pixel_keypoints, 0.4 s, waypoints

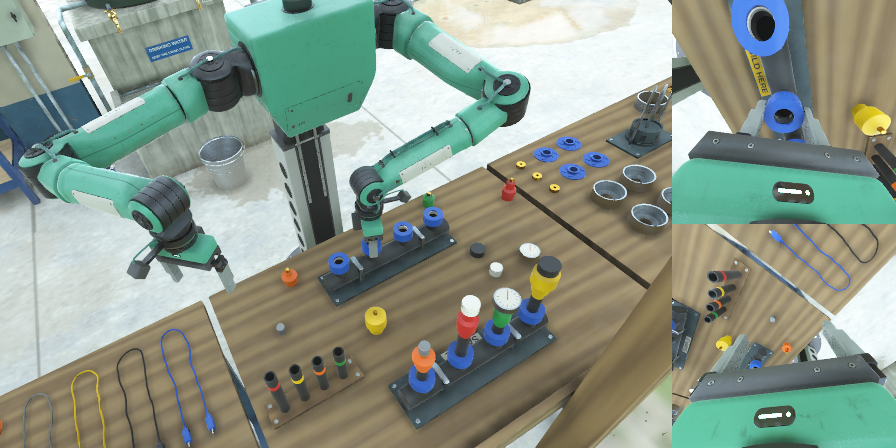R -261 111 852, 11 69 72, -95 -14 28, 110. L 94 54 1153, 10 68 72, 10 72 -69, 52. Base. Camera 983, -11 -68 -72

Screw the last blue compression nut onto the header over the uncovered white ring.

R345522500396591500339574500 L532482500535543503534516498 B500500500
